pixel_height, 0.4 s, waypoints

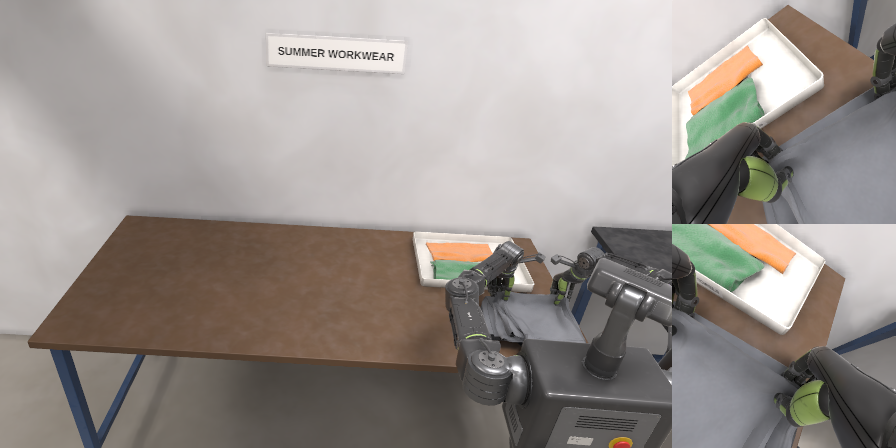R 820 1091 1330, -14 95 -29, 5 30 95, 2, tips 16 43 122, 20 61 127, 3 59 126, -13 56 120, -27 54 109. L 644 1092 1341, 11 94 -31, -5 -31 -95, 1, tips 17 -46 121, 15 -63 125, 4 -61 125, -12 -56 122, -28 -58 109. Base. Camera 1154, 2 52 85, 100 -5 0

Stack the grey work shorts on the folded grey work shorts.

R555300062501500500498t504533481i500474489m502486493r500498499l500500500 L504296062501500500499t504472484i504525490m501512495r500501500 B500500500
